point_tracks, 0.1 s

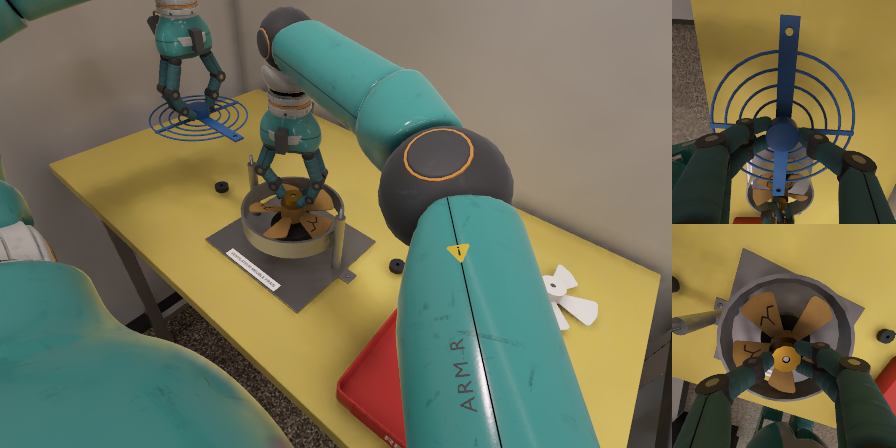R -73 -51 604, -6 73 68, 97 20 -13, 19, tips 0 -18 144, 12 18 146, -12 19 146. L -245 -210 653, -6 73 68, 64 -50 59, 26, tips 0 22 145, 12 -21 146, -12 -22 146. Base. Camera 488, 7 -73 -68
0: (289.4, 125.7, 0.523)
1: (279.5, 190.0, 0.607)
2: (302.4, 194.6, 0.602)
3: (0.000, -0.018, 0.144)
4: (0.012, 0.018, 0.146)
5: (-0.012, 0.019, 0.146)
10: (182.0, 31.6, 0.572)
11: (208.2, 100.8, 0.667)
12: (186.0, 108.8, 0.640)
13: (0.000, 0.022, 0.145)
14: (0.012, -0.021, 0.146)
15: (-0.012, -0.022, 0.146)
base: (0.000, 0.000, 0.000)

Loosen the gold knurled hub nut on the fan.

0: (290.1, 125.4, 0.522)
1: (284.1, 192.4, 0.601)
2: (298.8, 191.1, 0.606)
3: (0.000, 0.017, 0.124)
4: (0.012, -0.010, 0.132)
5: (-0.012, -0.008, 0.133)
10: (182.2, 31.5, 0.571)
11: (204.9, 102.0, 0.662)
12: (189.7, 107.4, 0.644)
13: (0.000, 0.003, 0.138)
14: (0.012, -0.006, 0.141)
15: (-0.012, -0.007, 0.141)
